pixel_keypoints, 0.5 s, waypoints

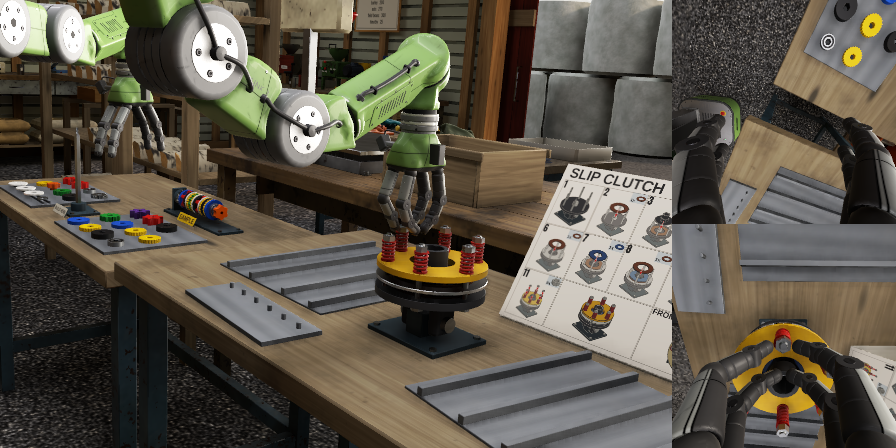R 122 0 1198, -5 97 22, 77 -10 63, 20, tips 19 -19 146, 18 17 146, -18 9 145, -18 -10 145. L -438 -164 1588, -5 97 22, 46 -18 87, 126, tips 19 74 147, 18 -74 147, -18 -74 146, -18 74 147. Base. Camera 1250, 6 -97 -22

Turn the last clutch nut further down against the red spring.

R587367487578484480583476495t500499501i500503500m500509501r500490501 L295300500t500499501i500501500m500500500r500501499 B500500500
